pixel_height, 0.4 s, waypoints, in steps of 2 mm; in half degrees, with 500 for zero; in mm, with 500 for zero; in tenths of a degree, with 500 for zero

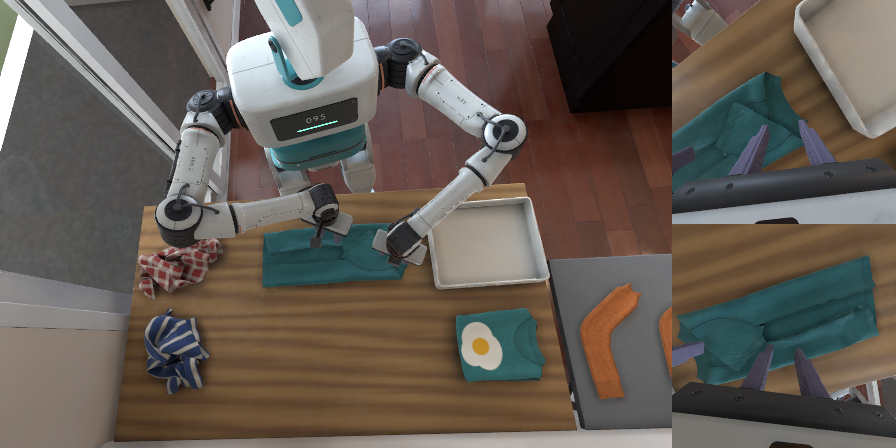R -90 1027 288, -2 100 -5, -92 0 38, 40. L 96 1045 229, 0 100 7, 93 3 -37, 55. Base. Camera 1899, -7 95 30, 100 7 0

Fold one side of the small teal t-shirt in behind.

R346230433499481499500 L394264424501473498486 B500500500
